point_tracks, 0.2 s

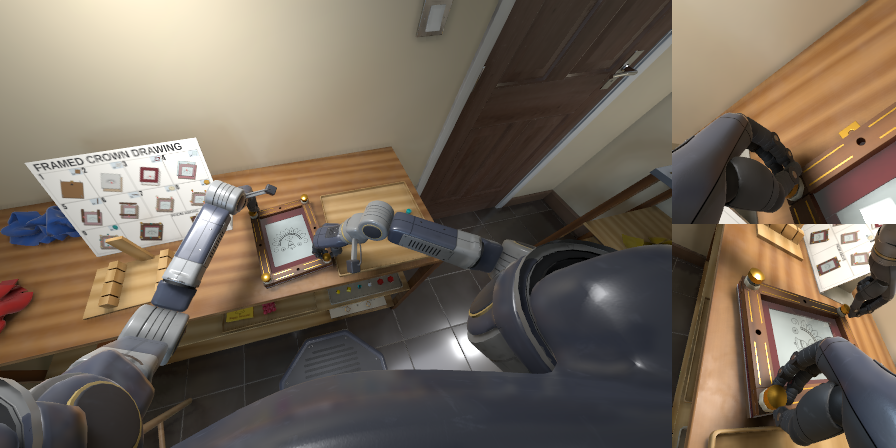R -25 93 671, 0 54 84, -97 -21 13, 8, tips 10 37 123, 23 65 125, 6 55 123, -10 43 56, -22 42 51. L -278 -46 759, 0 53 85, 31 81 -51, 0, tips 27 -50 119, 23 -55 124, 5 -58 124, -10 -43 56, -22 -42 51. Base. Head -13 57. Camera 1467, 0 -54 -84
0: (325.2, 234.1, 0.570)
1: (331.3, 255.0, 0.669)
2: (322.3, 252.9, 0.673)
3: (0.010, 0.037, 0.123)
4: (0.023, 0.065, 0.125)
5: (0.006, 0.055, 0.123)
6: (-0.010, 0.043, 0.056)
7: (-0.022, 0.042, 0.051)
10: (240.1, 185.4, 0.657)
11: (253.2, 211.7, 0.754)
12: (252.5, 207.1, 0.764)
13: (0.027, -0.050, 0.119)
14: (0.023, -0.055, 0.124)
15: (0.005, -0.058, 0.124)
16: (-0.010, -0.043, 0.056)
17: (-0.022, -0.042, 0.051)
base: (0.000, 0.000, 0.000)
head: (-0.227, 1.000)

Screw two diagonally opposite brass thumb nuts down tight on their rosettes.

0: (324.8, 235.0, 0.570)
1: (329.8, 255.5, 0.670)
2: (323.3, 254.0, 0.673)
3: (0.022, 0.062, 0.112)
4: (0.021, 0.046, 0.118)
5: (0.006, 0.052, 0.121)
6: (-0.010, 0.043, 0.055)
7: (-0.022, 0.042, 0.052)
10: (239.6, 184.7, 0.653)
11: (252.7, 211.4, 0.749)
12: (252.0, 206.8, 0.759)
13: (0.018, -0.057, 0.117)
14: (0.022, -0.048, 0.122)
15: (0.005, -0.049, 0.121)
16: (-0.010, -0.042, 0.057)
17: (-0.021, -0.042, 0.051)
head: (-0.225, 0.999)
